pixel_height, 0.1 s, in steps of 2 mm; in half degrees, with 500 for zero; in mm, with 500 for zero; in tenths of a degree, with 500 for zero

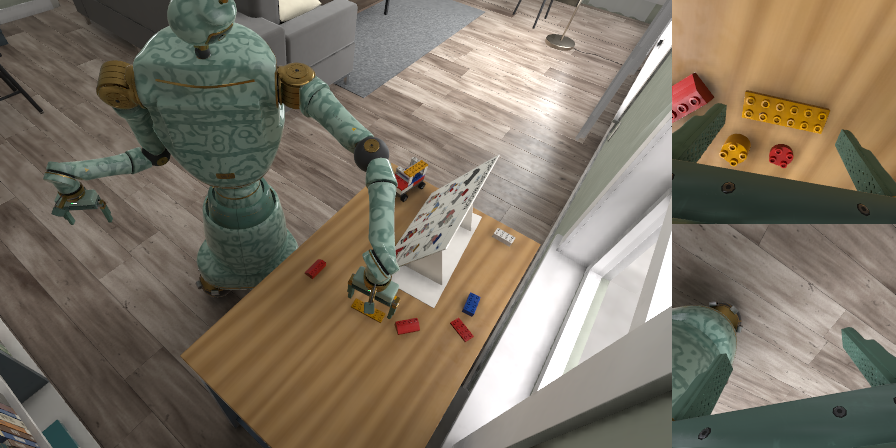R -779 1061 844, 0 100 -1, -99 0 -13, 110. L 150 956 500, 1 100 0, -87 1 49, 110. Base. Camera 1741, 4 78 63, 100 -6 0

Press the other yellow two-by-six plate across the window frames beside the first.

R090218340 L368306381500500500500 B500500500
